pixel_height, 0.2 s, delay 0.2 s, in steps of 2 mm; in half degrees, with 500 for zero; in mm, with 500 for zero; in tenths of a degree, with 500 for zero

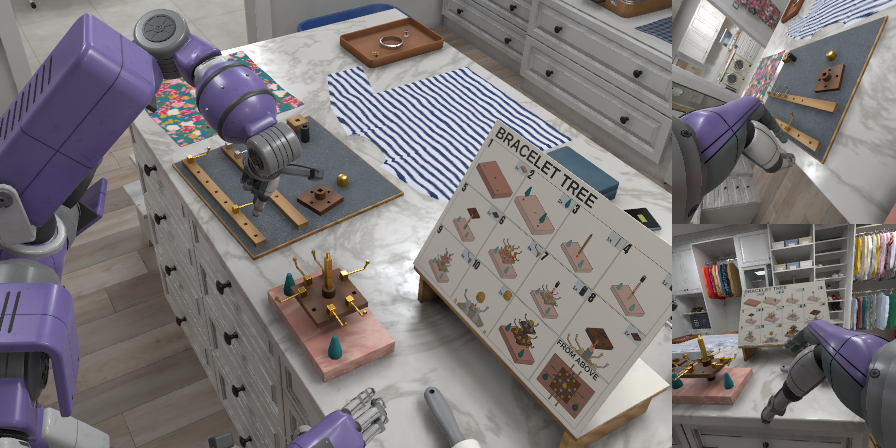R -6 863 612, 8 64 77, 88 -41 25, 96, tips 15 -12 123, 21 106 124, 4 106 125, -13 107 122. L -152 868 1092, -28 96 -4, 9 -1 -100, 10, tips 15 -29 124, 15 -65 126, 6 -43 74, -10 -41 66. Base. Camera 1904, 0 64 77, 100 0 0

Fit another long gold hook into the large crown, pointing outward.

R333416521500500500500t500500500i500500500m500500500r500500500 L231196497500455504501t500500500i500500499m500500500r500500500 B500500500
